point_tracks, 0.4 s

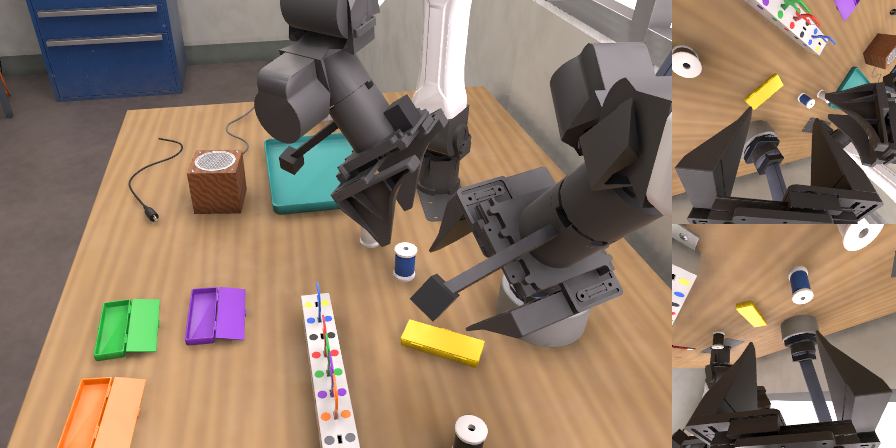R 65 -6 666, 57 79 24, 41 -52 75, 75. L 109 54 524, -23 38 89, -37 -88 28, 75. Camera 1285, -1 -82 -58
0: (331.5, 131.0, 0.638)
1: (377.0, 240.1, 0.631)
2: (404.9, 197.2, 0.701)
10: (527.1, 234.2, 0.417)
11: (434.6, 236.2, 0.537)
12: (480.2, 332.8, 0.510)

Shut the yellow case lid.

0: (331.5, 131.0, 0.637)
1: (377.0, 240.2, 0.631)
2: (404.9, 197.1, 0.702)
10: (524.0, 227.5, 0.413)
11: (431.8, 235.3, 0.533)
12: (479.6, 331.6, 0.504)
